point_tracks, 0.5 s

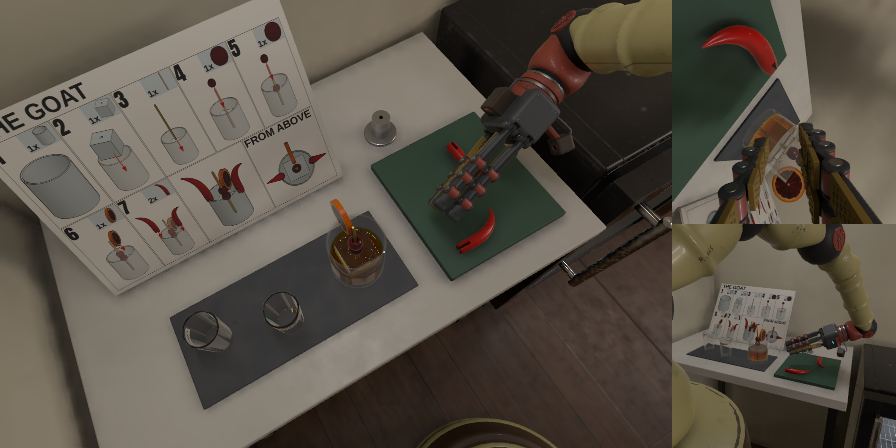R 160 -36 594, -63 77 12, 12 26 -96, 29. Camera 610, -7 -41 -91
0: (502.2, 132.4, 0.579)
1: (439.4, 194.8, 0.617)
2: (452.5, 201.6, 0.570)

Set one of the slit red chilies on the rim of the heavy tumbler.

0: (521.5, 127.1, 0.571)
1: (458.6, 191.8, 0.615)
2: (484.3, 207.9, 0.582)
